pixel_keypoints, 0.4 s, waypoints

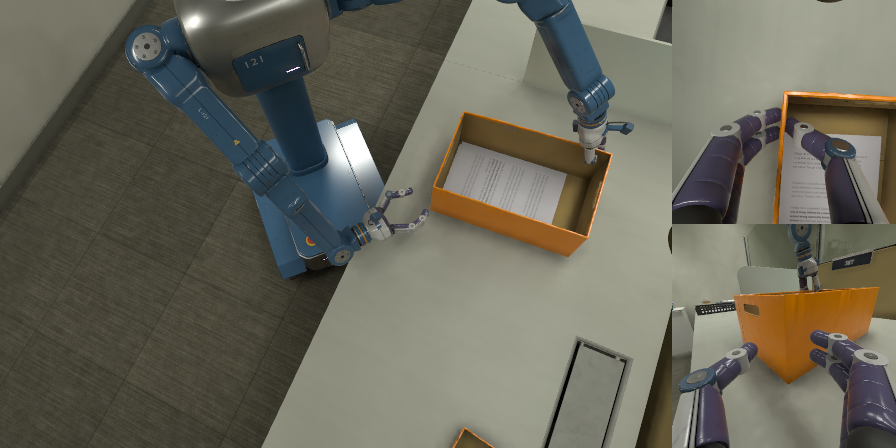R 207 -52 1312, 87 -49 6, 47 80 -37, 58, tips 0 -38 146, 12 37 147, -12 37 147. L 652 -174 1266, 44 45 78, -40 87 -28, 0, tips 0 7 145, 12 -9 146, -12 -9 146. Camera 1317, -12 -36 -92

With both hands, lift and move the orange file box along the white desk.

R538502500569450501587488499t500500500i500500500m500500500 L732357505734404504735394505t500488494i500510495m500509496
